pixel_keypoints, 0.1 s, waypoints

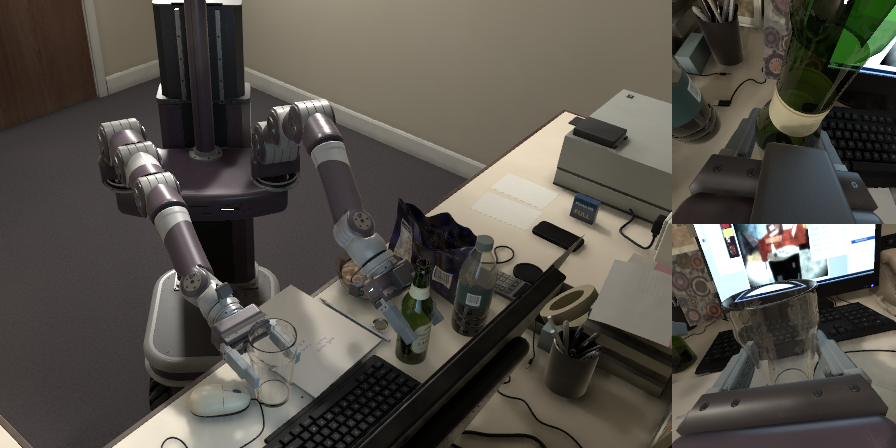R -108 247 1223, 66 56 -49, -73 37 -57, 80. L 160 190 1303, 56 81 -18, -73 38 -57, 65. Camera 992, 4 -81 -58

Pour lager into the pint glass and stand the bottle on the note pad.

R397645499457692498417729502 L548572499572666502597638498
